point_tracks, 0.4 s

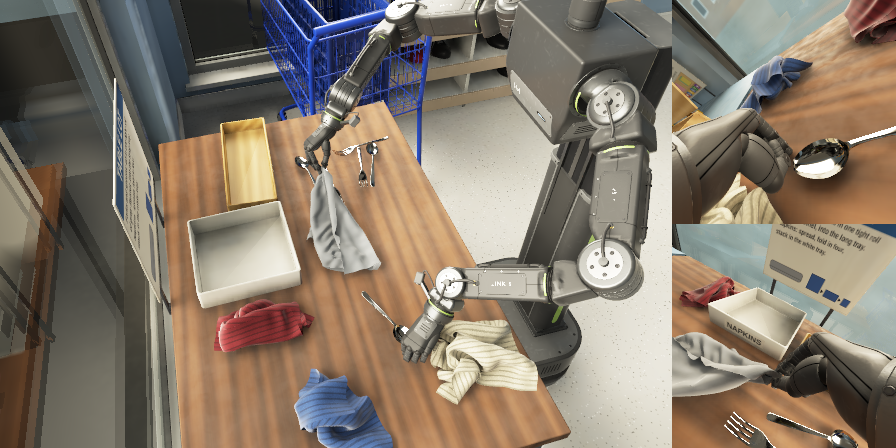R -40 -146 1464, 13 87 47, -95 25 -21, 0, tips 14 34 105, 18 44 106, 3 38 106, -11 38 102, -23 40 92. L 160 285 1217, -9 68 73, 65 -52 56, 0, tips 18 -37 68, 13 -47 106, 5 -36 62, -9 -34 55, -19 -33 50. Base. Camera 1906, -3 -67 -74
0: (313.1, 124.8, 1.408)
1: (323.4, 167.2, 1.466)
2: (316.2, 168.9, 1.462)
3: (0.014, 0.034, 0.105)
4: (0.018, 0.044, 0.106)
5: (0.003, 0.038, 0.106)
6: (-0.011, 0.038, 0.102)
7: (-0.023, 0.040, 0.092)
10: (418.5, 322.3, 1.130)
11: (410.1, 348.9, 1.223)
12: (404.9, 354.8, 1.212)
13: (0.018, -0.037, 0.068)
14: (0.013, -0.047, 0.106)
15: (0.005, -0.036, 0.062)
16: (-0.009, -0.034, 0.055)
17: (-0.019, -0.033, 0.050)
base: (0.000, 0.000, 0.000)

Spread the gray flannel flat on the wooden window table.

0: (313.0, 125.1, 1.408)
1: (323.2, 167.4, 1.466)
2: (316.1, 169.2, 1.462)
3: (0.018, 0.070, 0.083)
4: (0.015, 0.022, 0.095)
5: (0.005, 0.028, 0.099)
6: (-0.011, 0.039, 0.102)
10: (418.5, 315.1, 1.113)
11: (410.8, 342.4, 1.207)
12: (405.4, 348.2, 1.196)
13: (0.018, -0.037, 0.067)
14: (0.014, -0.041, 0.105)
17: (-0.018, -0.033, 0.050)
